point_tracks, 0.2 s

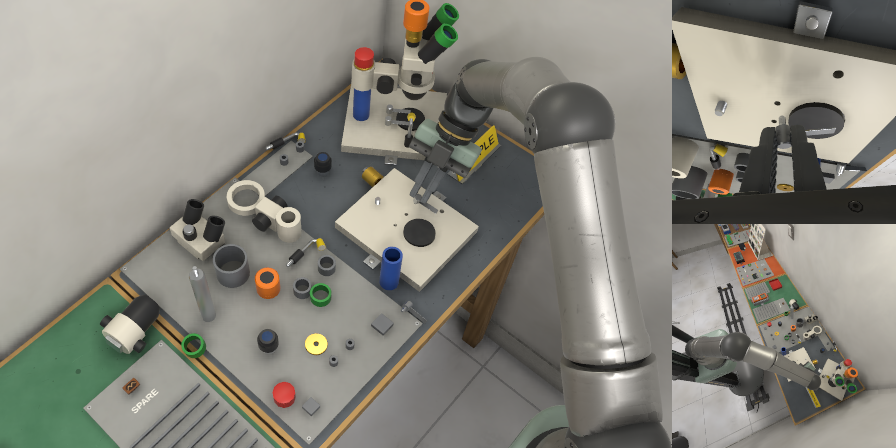R 152 -56 1304, -38 78 50, 86 50 -13, 11. Base. Camera 1118, 1 -56 -83
0: (450.9, 135.2, 1.245)
1: (412.5, 187.4, 1.306)
2: (427.7, 196.0, 1.302)
base: (0.000, 0.000, 0.000)

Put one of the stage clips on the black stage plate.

0: (443.5, 136.4, 1.258)
1: (407.6, 191.3, 1.311)
2: (416.8, 197.2, 1.305)
